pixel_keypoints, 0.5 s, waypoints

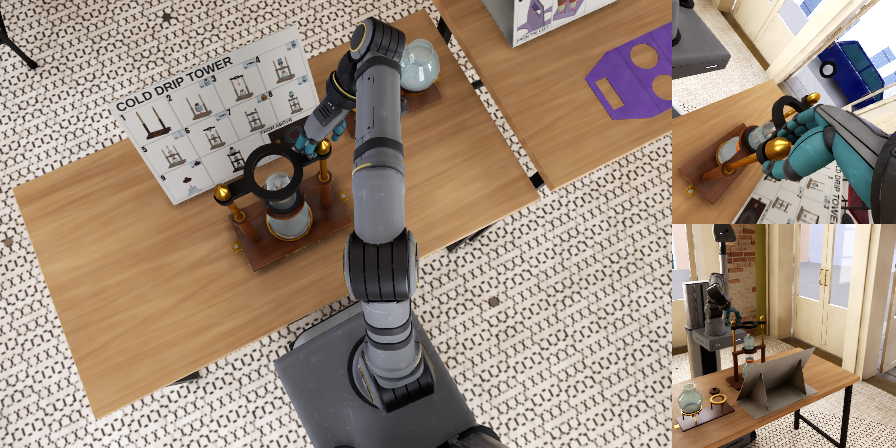R -22 -139 892, 0 24 97, -82 55 -14, 35, tips 13 15 104, 18 63 105, 4 63 105. Base. Camera 1210, 0 -24 -97

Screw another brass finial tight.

R486334500498369500476390501t500505500i500497500m500496500 B500500500
